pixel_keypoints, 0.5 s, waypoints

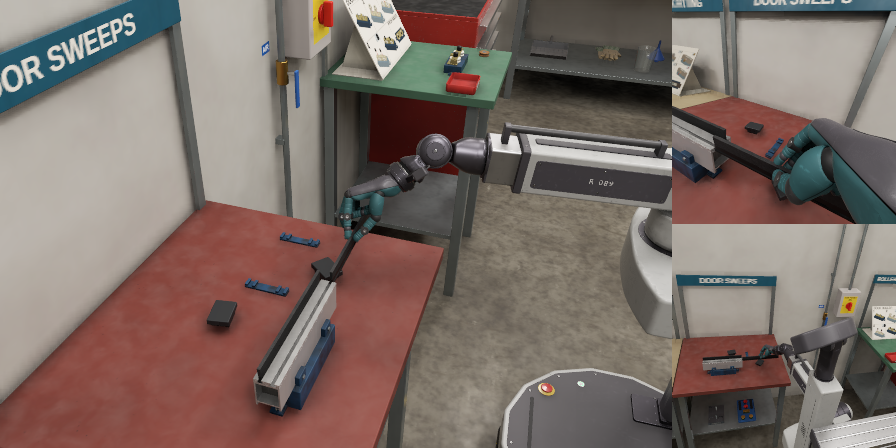R 35 21 1228, -25 96 7, -96 -26 10, 0, tips 16 41 121, 23 58 122, 7 54 123, -8 29 64, -17 31 56. Base. Camera 834, 0 -83 -56

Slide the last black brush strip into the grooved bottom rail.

R523449462510540462504537462t499512495i499494498m498491495r500500499l500500501
